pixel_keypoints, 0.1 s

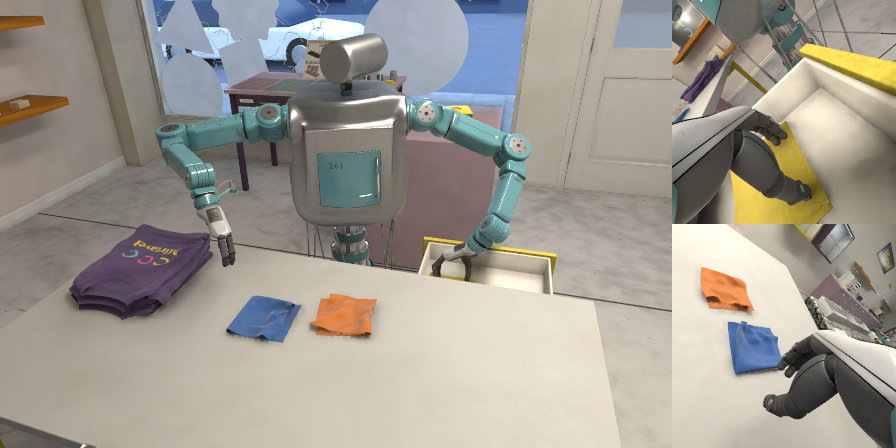R -293 86 1289, 4 88 48, 44 42 -80, 40, tips 15 19 124, 22 74 125, 4 74 125. L 374 168 1549, 3 88 48, 96 10 -25, 73, tips 15 -3 125, 21 -91 126, 4 -91 126. Base. Camera 1618, -4 -88 -48

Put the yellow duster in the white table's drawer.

R383487500387538502393555497t500500500i500500500m500499500 L618529501632579500599574501t500506499i500498500m500496499 B500500500
